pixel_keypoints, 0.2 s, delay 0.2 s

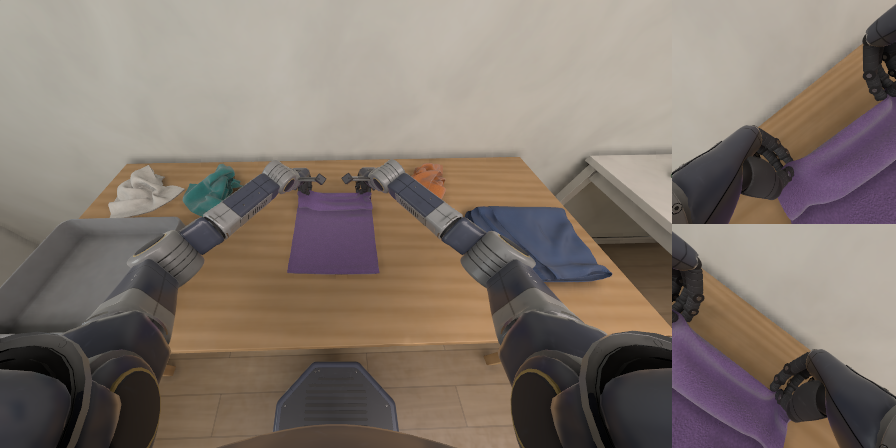R 95 -118 817, -8 50 86, -9 -87 49, 0, tips 17 47 122, 29 53 125, 4 56 126, -12 49 122, -28 51 109. L -106 -116 816, 8 50 86, -9 87 -49, 0, tips 18 -45 122, 23 -60 126, 3 -58 125, -12 -52 121, -28 -54 109. Base. Head 0 52. Camera 1427, 0 -62 -79

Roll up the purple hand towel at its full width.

R535421452526456469525448466t503528484i490484492m500489494r500500500l500500500 L460422454469455470470448467t502472484i497523490m501510495r500500500l500500500 B500500500 E501500
